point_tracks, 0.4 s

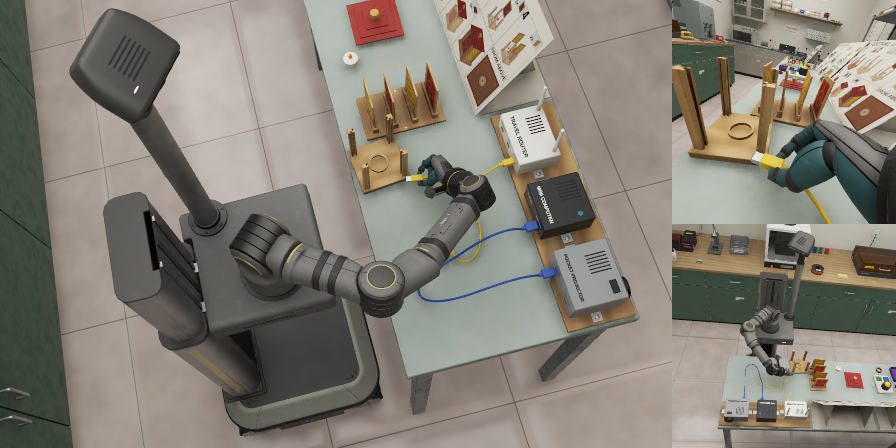R 199 -108 1804, -47 30 83, 2 -93 36, 3, tips 12 29 104, 14 51 105, 6 38 53. Base. Camera 1705, -8 -36 -93
0: (450.5, 157.6, 1.704)
1: (420.1, 181.3, 1.800)
2: (419.9, 172.4, 1.808)
3: (0.012, 0.029, 0.104)
4: (0.014, 0.051, 0.105)
5: (0.006, 0.038, 0.053)
base: (0.000, 0.000, 0.000)

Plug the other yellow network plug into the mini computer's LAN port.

0: (457.9, 157.2, 1.688)
1: (426.3, 184.9, 1.776)
2: (425.2, 177.3, 1.785)
3: (0.014, 0.045, 0.098)
4: (0.016, 0.036, 0.099)
5: (0.006, 0.037, 0.053)
